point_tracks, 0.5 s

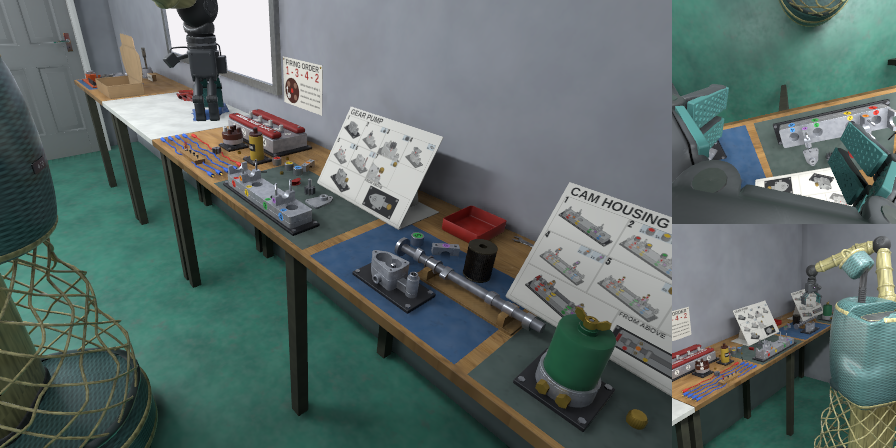R -301 -267 1008, -2 87 50, -16 -49 86, 112. Base. Camera 641, 2 -87 -49
0: (203.1, 59.6, 0.948)
1: (207.2, 120.2, 0.952)
2: (212.5, 105.5, 1.064)
base: (0.000, 0.000, 0.000)

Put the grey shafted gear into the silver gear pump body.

0: (205.5, 60.7, 0.952)
1: (209.2, 121.0, 0.955)
2: (214.3, 106.4, 1.068)
base: (0.114, 0.008, 0.143)
